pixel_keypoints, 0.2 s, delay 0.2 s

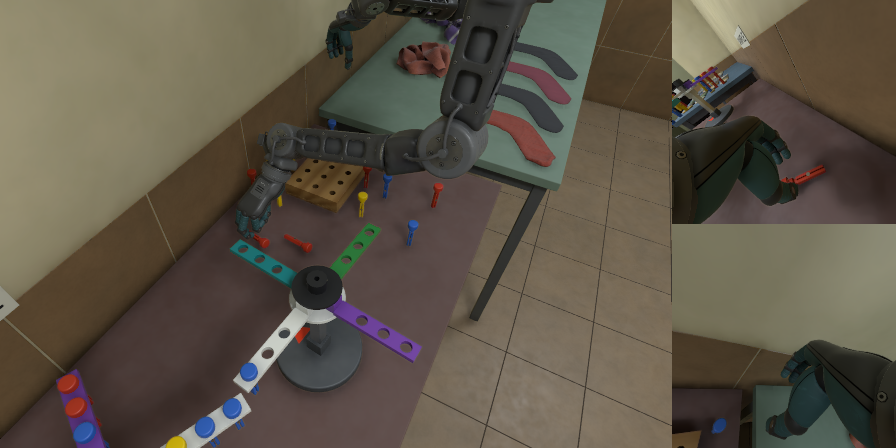R 11 -459 1165, -1 68 73, -52 -63 57, 60, tips 15 9 124, 21 84 125, 4 84 125, -12 85 122. L -188 2 992, -6 65 76, 62 -57 53, 35, tips 15 -22 124, 24 -72 126, 7 -72 126, -10 -40 66. Base. Camera 797, 2 -67 -74

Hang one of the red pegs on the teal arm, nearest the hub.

R504186500t501500500i500500500m500500500r500500500 L431465481433493494415515491t500500500i500500500m500500500r500500500 B500500500
